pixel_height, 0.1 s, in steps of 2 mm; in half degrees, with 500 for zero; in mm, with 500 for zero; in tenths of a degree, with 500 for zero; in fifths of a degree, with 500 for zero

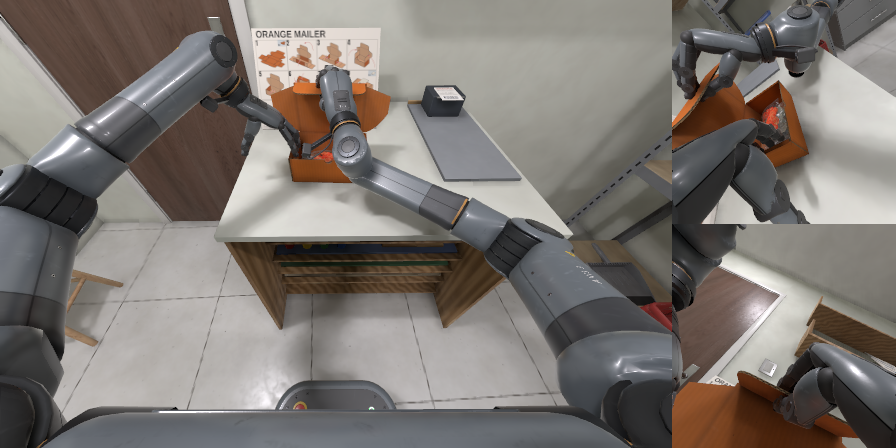R -33 211 611, -27 23 94, 0 -97 24, 0, tips 16 36 123, 24 50 124, 6 52 123, -13 52 122. L -170 337 534, -13 99 2, -96 -12 -24, 96, tips 17 16 120, 30 -110 121, 6 -114 122, -18 -112 119. Base. Head 0 50. Camera 1227, 0 76 65, 100 0 0

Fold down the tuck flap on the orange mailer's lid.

R322094498495500500501t505530485i498482491m500492496r500492496 L269152442498500502500t500500500i500500500m500508502r500504501 B500500500 E499500
